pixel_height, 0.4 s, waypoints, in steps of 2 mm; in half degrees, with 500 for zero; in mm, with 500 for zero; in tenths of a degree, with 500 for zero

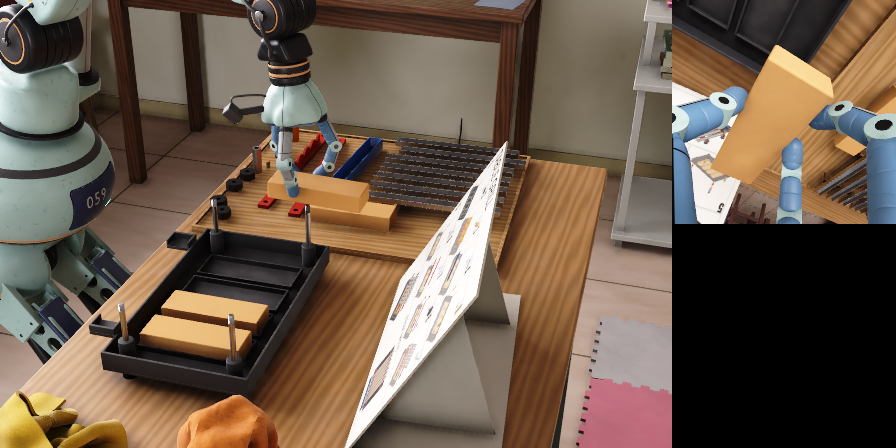R -54 638 1295, 9 99 -10, 30 7 95, 44, tips 0 -39 147, 17 19 143, -18 19 143. Base. Camera 1585, 0 48 87, 100 1 0

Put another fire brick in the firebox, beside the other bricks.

R219242440498499499485t500523492i493485495m508486495 B500500500
